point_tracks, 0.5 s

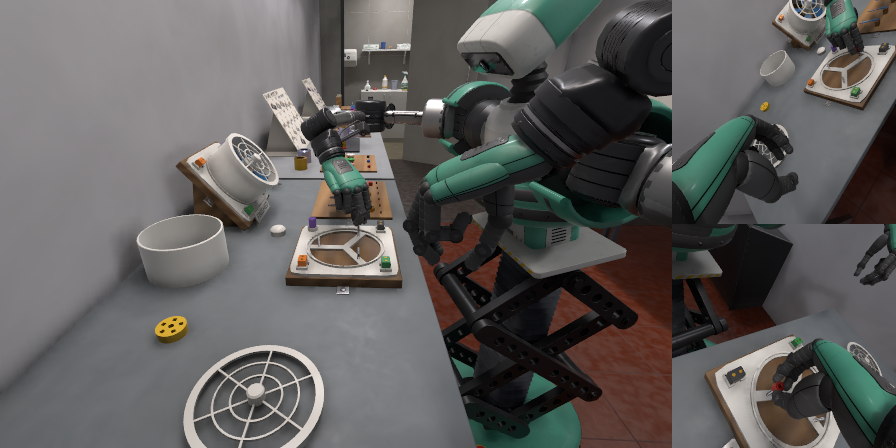R 47 -14 749, 13 89 43, 44 34 -83, 5, tips 15 36 124, 24 58 126, 6 56 125, -10 42 58, -22 41 52. L 127 32 364, 2 90 44, 87 20 -44, 24, tips 15 -27 124, 24 -67 125, 6 -66 125, -10 -41 66, -21 -39 60. Camera 1237, -1 -90 -43
0: (350.1, 164.5, 0.697)
1: (353.5, 215.1, 0.760)
2: (359.2, 218.8, 0.739)
3: (0.015, 0.036, 0.124)
4: (0.024, 0.058, 0.126)
5: (0.006, 0.056, 0.125)
6: (-0.010, 0.042, 0.058)
7: (-0.022, 0.041, 0.052)
10: (471.0, 140.4, 0.311)
11: (474.7, 257.5, 0.354)
12: (432.5, 247.7, 0.374)
13: (0.015, -0.027, 0.124)
14: (0.024, -0.067, 0.125)
15: (0.006, -0.066, 0.125)
16: (-0.010, -0.041, 0.066)
17: (-0.021, -0.039, 0.060)

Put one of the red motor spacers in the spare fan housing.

0: (354.1, 165.6, 0.700)
1: (354.0, 216.8, 0.759)
2: (358.5, 219.9, 0.743)
3: (0.016, 0.044, 0.122)
4: (0.022, 0.051, 0.124)
5: (0.006, 0.053, 0.125)
6: (-0.010, 0.042, 0.057)
7: (-0.021, 0.041, 0.053)
10: (470.8, 140.3, 0.311)
11: (474.8, 257.4, 0.354)
12: (432.4, 247.5, 0.374)
15: (0.006, -0.067, 0.125)
